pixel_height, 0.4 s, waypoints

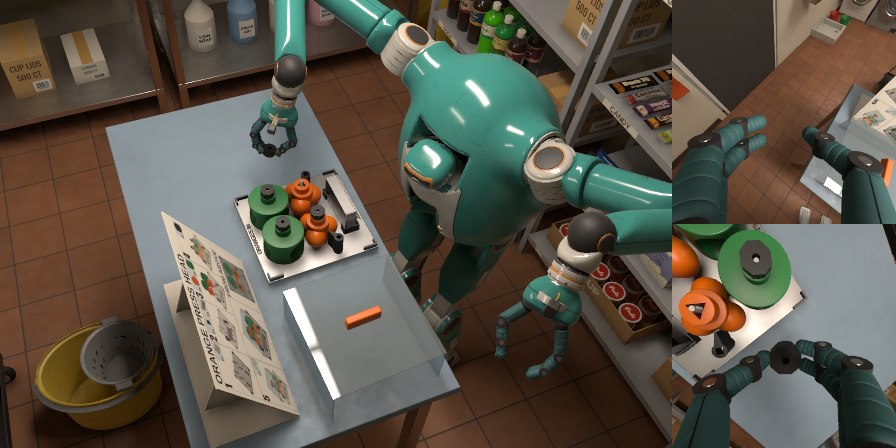R -124 1227 1171, -23 97 -10, -96 -21 19, 26, tips 0 -22 145, 12 20 146, -12 23 146. L 331 998 491, -39 74 -55, -82 -1 57, 39, tips 0 29 146, 12 -27 147, -12 -27 147. Base. Camera 1376, 3 79 61, 100 -3 0

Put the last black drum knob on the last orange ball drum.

R296166154512481478485t500510497i500494499m500490497 L518359380500500500501t500500500i500500500m500500500 B500500500
